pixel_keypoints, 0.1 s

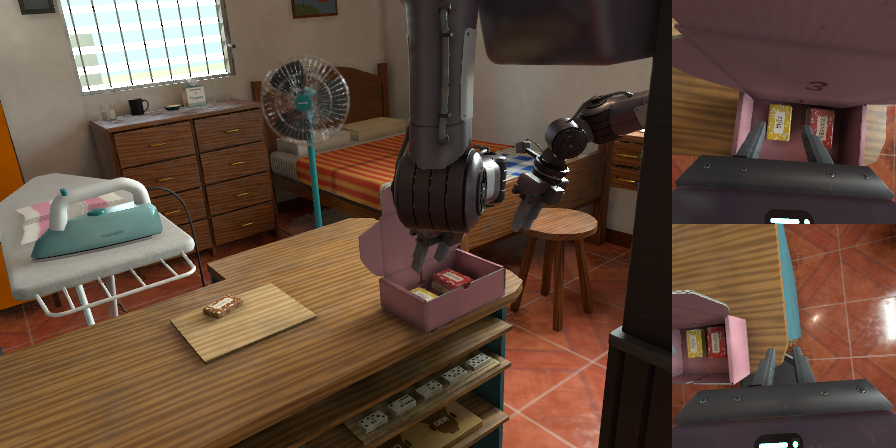R 405 1 1169, -25 82 51, 84 -9 54, 24. L 184 72 1063, -14 76 63, 82 -27 51, 52. Base. Camera 553, -9 -93 -35

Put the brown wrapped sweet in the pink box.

R707428500 L587496472584557475557575473
